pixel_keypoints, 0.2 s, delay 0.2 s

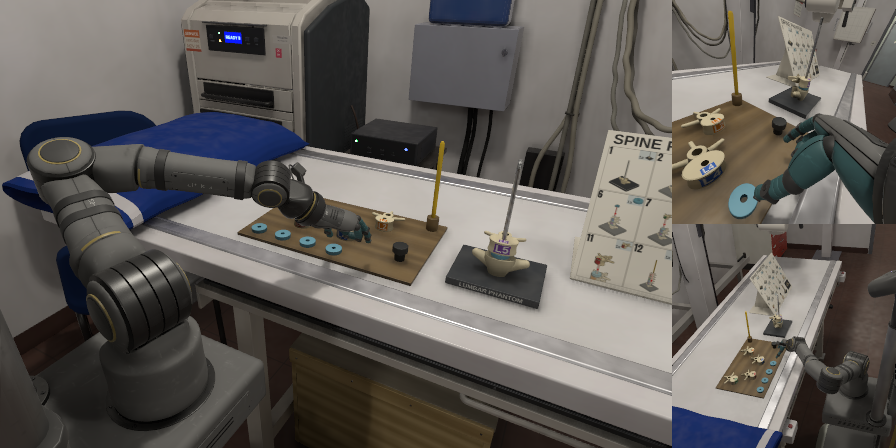R 26 25 908, 17 47 87, 96 14 -26, 46, tips 13 -1 105, 12 79 106, 5 36 62. Base. Camera 515, 1 -88 -47

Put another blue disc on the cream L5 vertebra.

R485480534480520528510527531t500500500i500500500m500500500 B500500500
